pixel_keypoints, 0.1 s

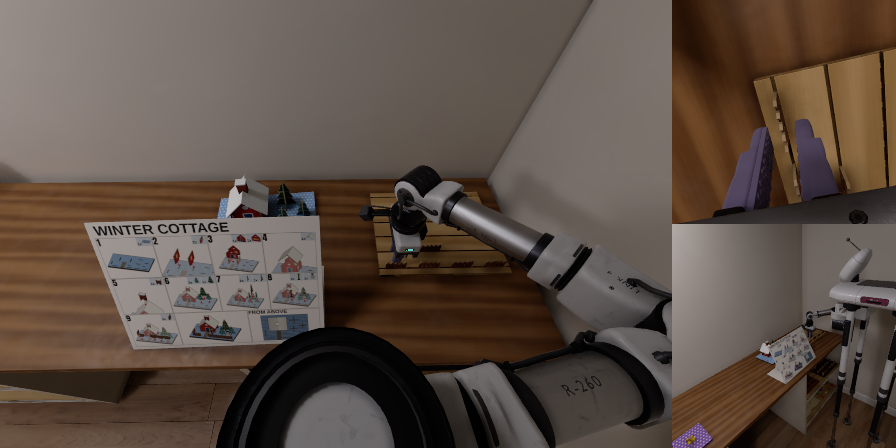R 145 71 683, -1 60 80, -2 -80 60, 18. Base. Head 0 53. Camera 666, 0 -61 -80

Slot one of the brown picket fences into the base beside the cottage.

R572502504563556503560536503 B500500500
